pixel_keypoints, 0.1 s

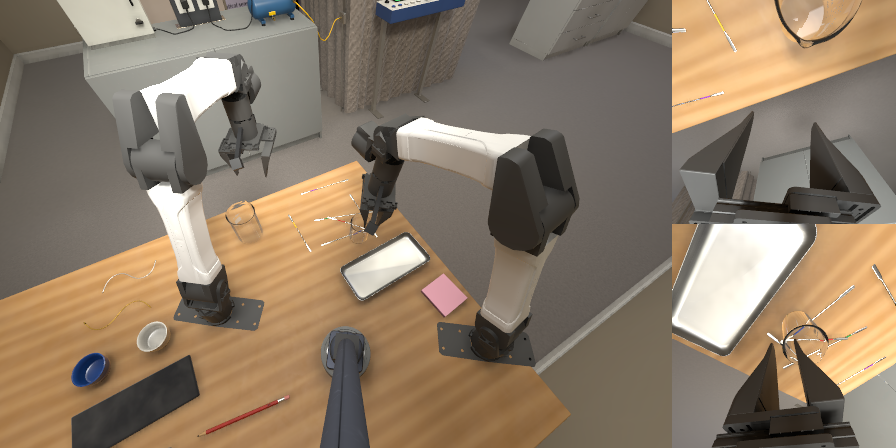R 88 2 677, -9 54 84, -99 -16 -1, 26. L -227 -139 719, -2 54 84, -100 -6 2, 75. Camera 1453, 0 -56 -83

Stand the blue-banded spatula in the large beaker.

R545455501541502501527498501
